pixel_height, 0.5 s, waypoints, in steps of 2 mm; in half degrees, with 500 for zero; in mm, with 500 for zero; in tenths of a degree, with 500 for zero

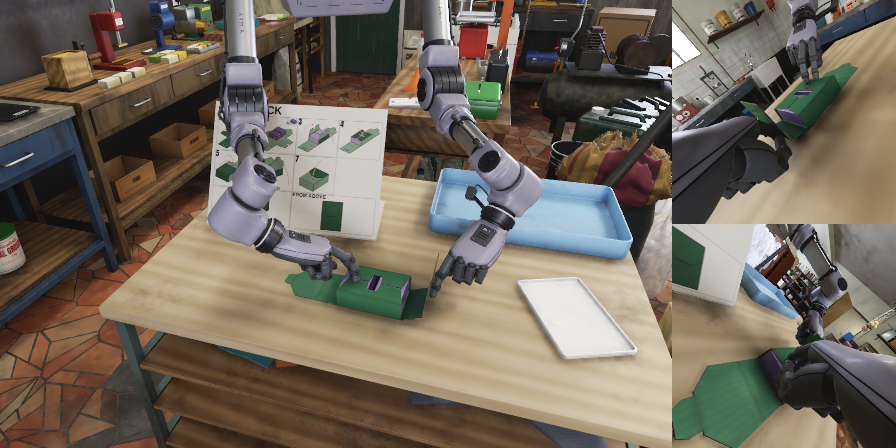R -32 573 704, 26 96 -12, 95 -23 19, 17, tips 33 78 95, 27 111 121, 5 110 123, -11 37 59, -27 36 55. L 231 592 727, -13 99 -2, 70 10 71, 0, tips 33 -79 95, 26 -108 122, 5 -40 64, -11 -38 59, -27 -36 55. Base. Camera 1467, -1 53 85, 100 1 0

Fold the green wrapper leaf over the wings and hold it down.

R321285445500500503496t500500500i500500500m500494505r500500500l500500500 L440273446496515503500t501500500i500498499m500500500r500500500l500500500 B500500500
